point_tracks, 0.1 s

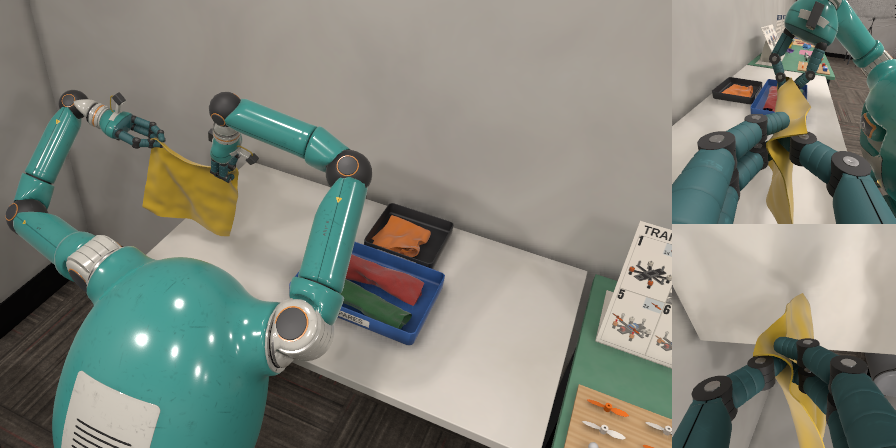R -262 -122 1556, -13 51 85, -48 72 -50, 0, tips 0 -5 145, 12 0 145, -12 2 148. L -436 -199 1579, 91 41 -9, -32 55 -77, 0, tips 0 2 145, 12 -4 147, -12 -3 147. Base. Camera 1163, 5 -77 -64
0: (225.8, 141.6, 1.454)
1: (228.6, 169.4, 1.561)
2: (223.9, 175.1, 1.551)
3: (0.000, -0.005, 0.145)
4: (0.012, 0.000, 0.145)
5: (-0.012, 0.002, 0.148)
10: (113.9, 122.0, 1.589)
11: (154.8, 143.5, 1.571)
12: (159.1, 139.8, 1.587)
13: (0.000, 0.002, 0.145)
14: (0.012, -0.004, 0.147)
15: (-0.012, -0.003, 0.147)
base: (0.000, 0.000, 0.000)

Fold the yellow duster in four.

0: (217.1, 138.7, 1.449)
1: (223.2, 167.9, 1.555)
2: (218.6, 173.7, 1.545)
3: (0.000, 0.021, 0.129)
4: (0.012, -0.018, 0.136)
5: (-0.012, -0.019, 0.136)
10: (110.1, 126.2, 1.600)
11: (149.7, 146.4, 1.575)
12: (154.4, 142.7, 1.590)
13: (0.000, -0.024, 0.128)
14: (0.012, 0.020, 0.134)
15: (-0.012, 0.018, 0.135)
